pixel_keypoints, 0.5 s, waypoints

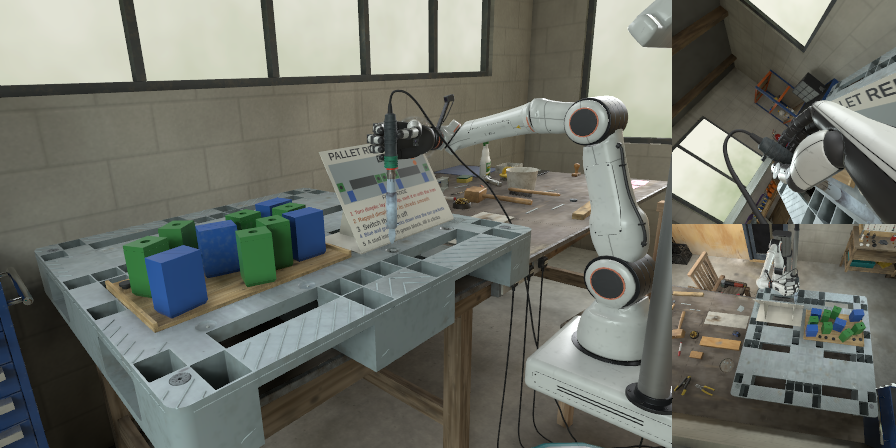R 142 -228 1136, -32 24 -92, -95 -9 30, 26, tips 21 45 175, 30 93 177, 5 92 177, -18 92 173, -39 93 155. Base. Camera 1396, -6 -96 -28

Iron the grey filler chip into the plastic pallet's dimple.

R564360499560364501549364498t504528490i500483495m500493498r500496499l500500500 B500501500
